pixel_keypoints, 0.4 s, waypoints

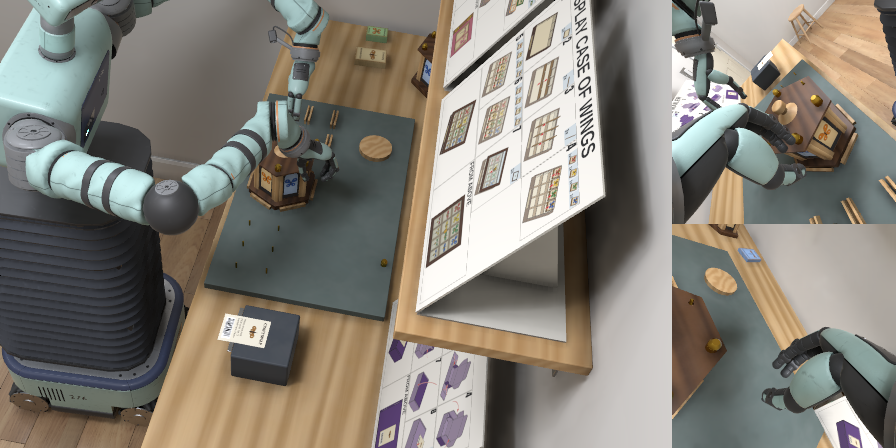R -44 -101 1674, -10 64 76, 97 -12 22, 24, tips 12 21 105, 20 58 106, 5 57 105. L -93 -256 1809, -9 65 75, 5 -75 66, 24, tips 13 -21 104, 20 -57 105, 6 -58 106. Base. Camera 2199, 9 -65 -76

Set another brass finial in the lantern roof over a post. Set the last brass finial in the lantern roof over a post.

R530429501511488502535487500t500500500i500500500m500500500 L485291555483340553478361552t500501500i500500500m500500500 B500500500
